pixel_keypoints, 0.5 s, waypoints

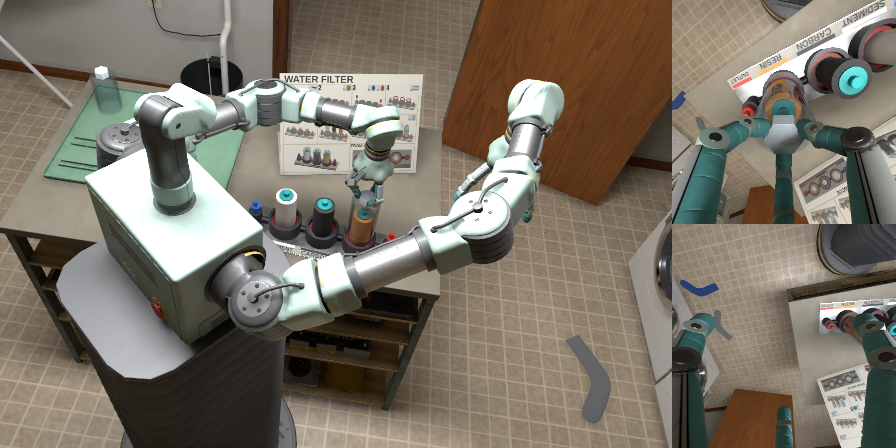R 332 -66 1236, -9 62 78, -67 -61 41, 142, tips 0 -82 147, 71 41 147, -71 41 147. L 80 -72 1494, -10 62 78, -98 -17 1, 29, tips 0 22 146, 19 -12 146, -20 -11 146. Base. Camera 1321, 9 -62 -78

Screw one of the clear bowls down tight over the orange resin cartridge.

R676390500 L537412508523459507536464507t500472484i467520476m536522472 B500500500
